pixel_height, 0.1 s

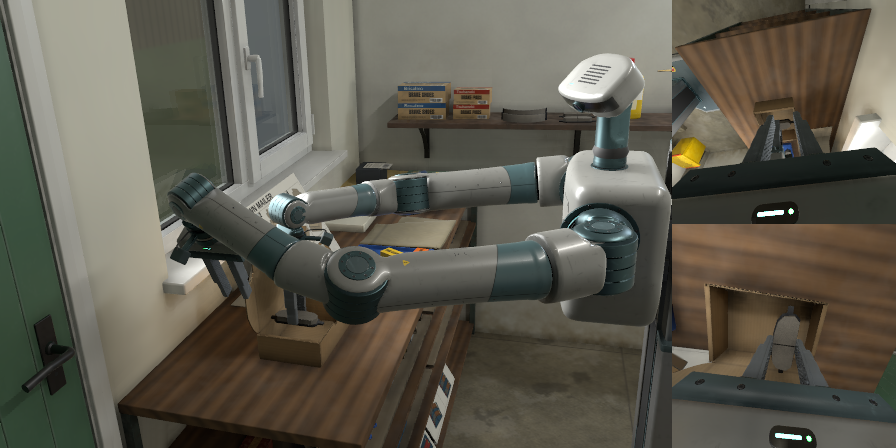R -133 728 1383, -1 100 1, -33 0 -94, 40. L -236 577 1212, 14 91 40, -94 0 33, 35. Base. Camera 821, -2 34 94, 100 6 0

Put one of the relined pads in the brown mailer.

R298323065500500500490 L235289245 B500500500
